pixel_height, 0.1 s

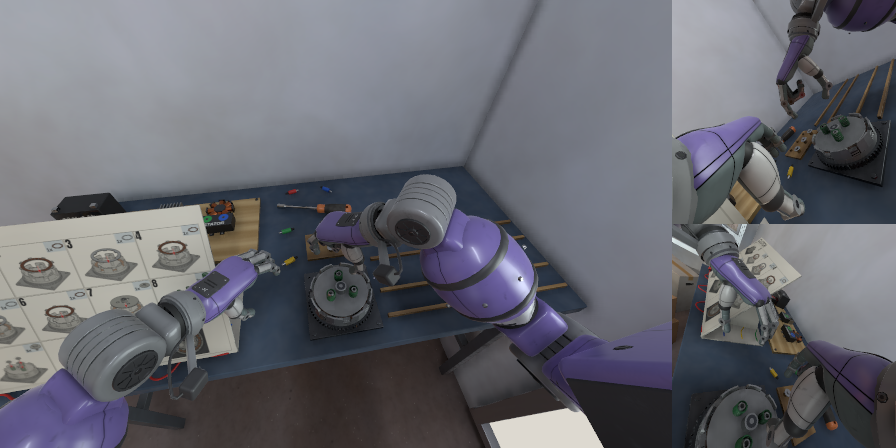R -2 398 272, -5 100 8, -85 -8 51, 44, tips 15 8 119, 15 89 124, 6 44 74, -10 40 66. L -140 427 223, 18 92 34, -44 39 -81, 70, tips 15 -4 125, 21 -89 125, 4 -89 125, -12 -90 122. Base. Camera 539, 0 74 68, 100 0 0

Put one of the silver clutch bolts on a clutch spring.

R339244138509503505486t501510487i501489483m500500500r500501500 L260290113500500500501t500499500i500500500m500499500r500500500 B500500500
